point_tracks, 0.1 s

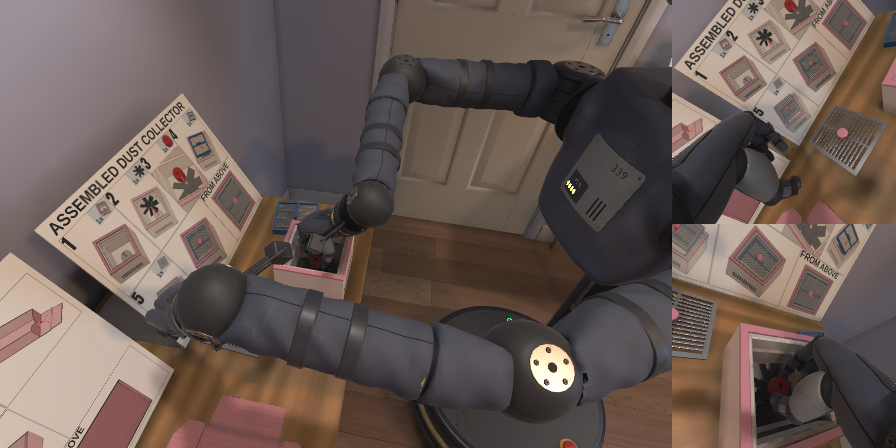R -39 69 772, -3 73 69, -74 -48 48, 9, tips 15 30 124, 16 65 125, 7 44 64, -10 41 57, -22 41 52. L -193 159 569, -3 72 70, 76 47 -45, 23, tips 15 -21 124, 15 -73 125, 7 -44 74, -10 -40 66, -22 -39 59. Camera 1383, 3 -72 -69
0: (315.0, 212.7, 0.690)
1: (320.8, 261.2, 0.765)
2: (310.5, 253.6, 0.779)
3: (0.015, 0.030, 0.124)
4: (0.016, 0.065, 0.125)
5: (0.007, 0.044, 0.064)
6: (-0.010, 0.041, 0.057)
7: (-0.022, 0.041, 0.052)
10: (184.2, 280.9, 0.486)
11: (212.8, 339.5, 0.560)
12: (195.2, 322.3, 0.579)
13: (0.015, -0.021, 0.124)
14: (0.015, -0.073, 0.125)
15: (0.007, -0.044, 0.074)
16: (-0.010, -0.040, 0.066)
17: (-0.022, -0.039, 0.059)

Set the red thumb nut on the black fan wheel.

0: (315.6, 212.5, 0.689)
1: (318.5, 260.4, 0.766)
2: (314.0, 253.7, 0.778)
3: (0.018, 0.045, 0.120)
4: (0.017, 0.052, 0.121)
5: (0.007, 0.045, 0.063)
6: (-0.010, 0.042, 0.056)
7: (-0.022, 0.042, 0.051)
10: (184.3, 281.0, 0.486)
11: (212.9, 339.6, 0.560)
12: (195.4, 322.4, 0.579)
14: (0.015, -0.072, 0.125)
17: (-0.021, -0.039, 0.059)
